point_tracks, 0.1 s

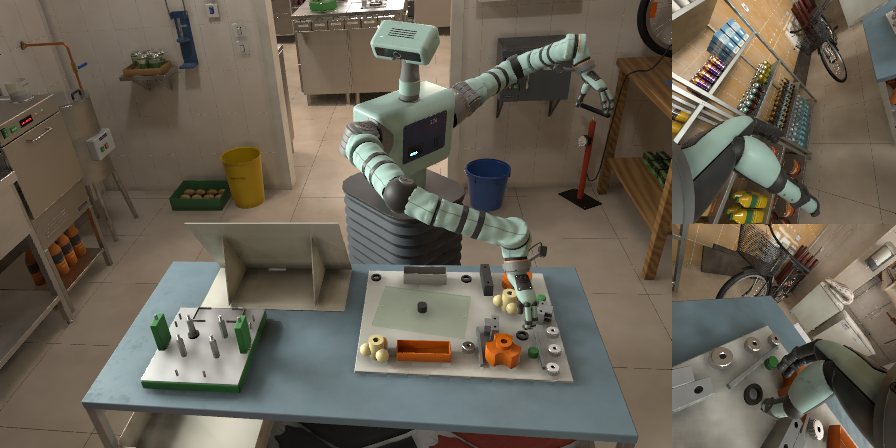R 458 228 1325, 8 85 53, 3 53 -85, 40, tips 12 13 105, 20 66 105, 5 65 105. L 816 -370 1738, 9 85 52, -60 -38 71, 81, tips 13 10 103, 18 -89 104, 3 -89 105. Base. Camera 1003, -9 -85 -53
0: (528.7, 277.6, 1.262)
1: (519.6, 308.6, 1.350)
2: (527.6, 325.3, 1.299)
3: (0.012, 0.013, 0.105)
4: (0.020, 0.066, 0.105)
5: (0.005, 0.065, 0.105)
10: (597.4, 69.6, 1.675)
11: (576.7, 103.5, 1.773)
12: (606.1, 110.7, 1.702)
13: (0.013, 0.010, 0.103)
14: (0.018, -0.089, 0.104)
15: (0.003, -0.089, 0.105)
base: (0.000, 0.000, 0.000)

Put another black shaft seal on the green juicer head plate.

0: (528.5, 279.1, 1.264)
1: (519.3, 310.0, 1.353)
2: (527.3, 326.6, 1.302)
5: (0.005, 0.065, 0.106)
